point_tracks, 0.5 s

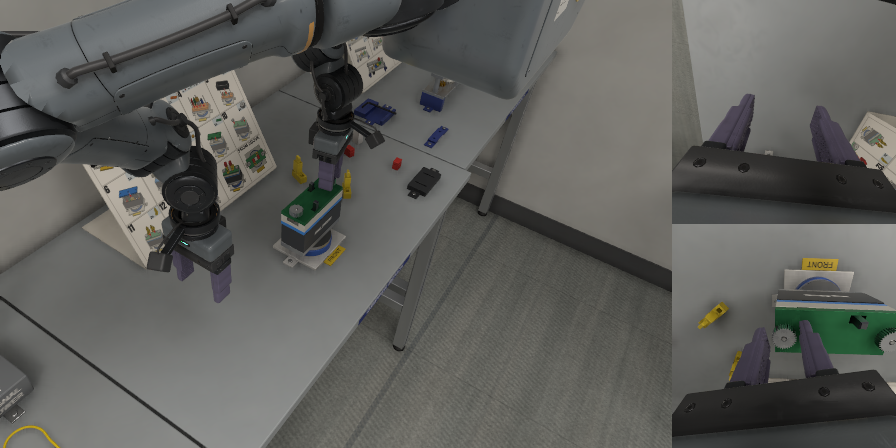R -13 -95 1127, -8 72 69, -35 63 -69, 35. L -210 90 872, -8 72 69, -84 -42 34, 65. Base. Camera 858, 8 -72 -69
0: (333.5, 127.2, 1.044)
1: (333.5, 168.8, 1.147)
2: (323.9, 184.3, 1.108)
10: (195.4, 225.8, 0.789)
11: (182.3, 268.0, 0.886)
12: (223.0, 292.6, 0.858)
base: (0.000, 0.000, 0.000)

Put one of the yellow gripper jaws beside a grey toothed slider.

0: (319.9, 101.1, 1.085)
1: (316.4, 142.7, 1.188)
2: (315.8, 158.4, 1.148)
10: (195.2, 225.8, 0.789)
11: (182.1, 267.9, 0.886)
12: (222.9, 292.5, 0.857)
